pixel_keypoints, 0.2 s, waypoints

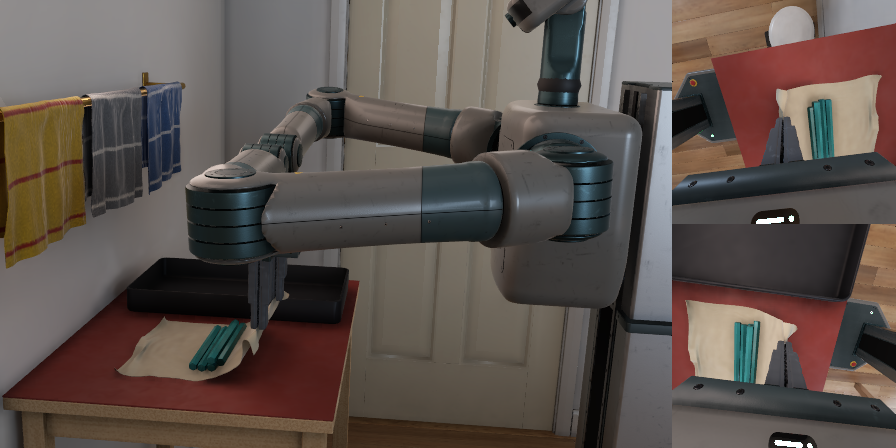R -111 127 1396, -4 97 23, 99 6 -9, 2. L -127 160 1254, -4 97 23, -99 -7 10, 2. Base. Camera 539, 3 -97 -23

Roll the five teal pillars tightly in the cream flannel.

R449507499443600499455601499 L433538498428642499437643499 B500500500
